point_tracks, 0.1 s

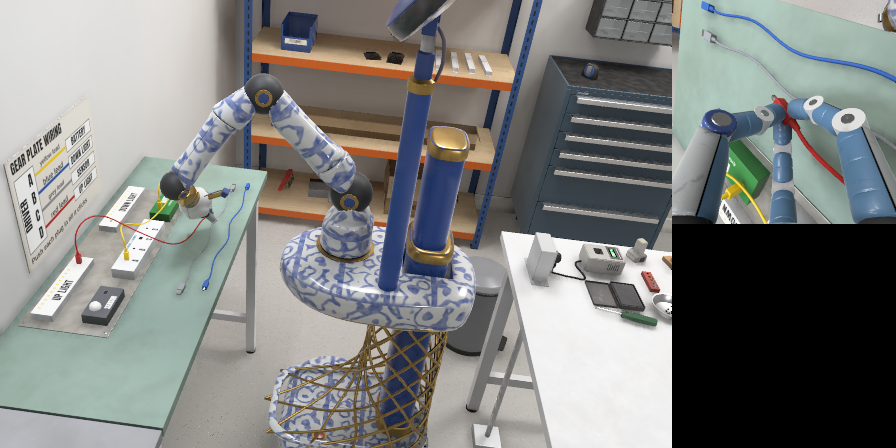R -372 -30 1789, 13 26 96, -26 94 -22, 5, tips 0 -8 144, 12 5 145, -10 4 146. Base. Camera 1895, 9 -83 -55
0: (192.5, 200.4, 1.674)
1: (208.4, 208.7, 1.792)
2: (205.7, 216.8, 1.786)
3: (0.000, -0.008, 0.144)
4: (0.012, 0.005, 0.145)
5: (-0.010, 0.004, 0.146)
base: (0.000, 0.000, 0.000)

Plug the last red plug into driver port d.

0: (188.8, 193.7, 1.657)
1: (204.6, 201.7, 1.776)
2: (201.1, 211.8, 1.769)
3: (0.000, 0.005, 0.136)
4: (-0.016, -0.006, 0.125)
5: (0.018, -0.006, 0.126)
